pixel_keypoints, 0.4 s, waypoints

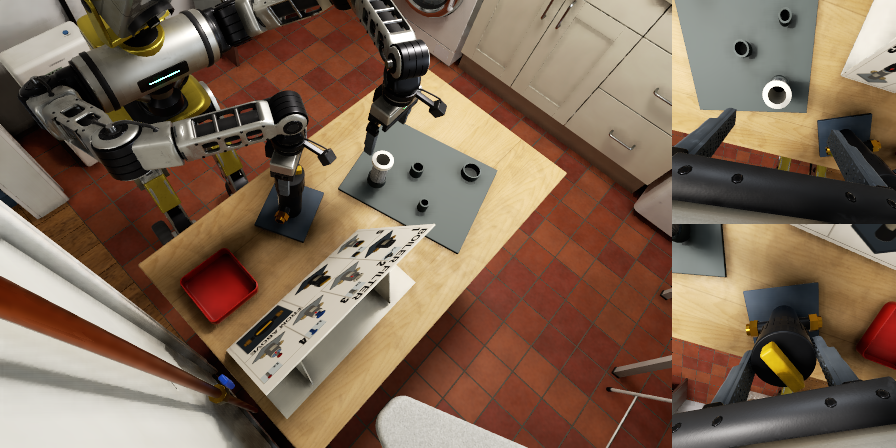R -103 -105 930, -9 43 90, -21 87 -44, 67. L 111 -202 936, -8 43 90, -66 65 -37, 110. Base. Camera 1819, 9 -43 -90

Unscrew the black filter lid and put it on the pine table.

R453380500456401502451456498 L560307500530389500566339500 B499500500
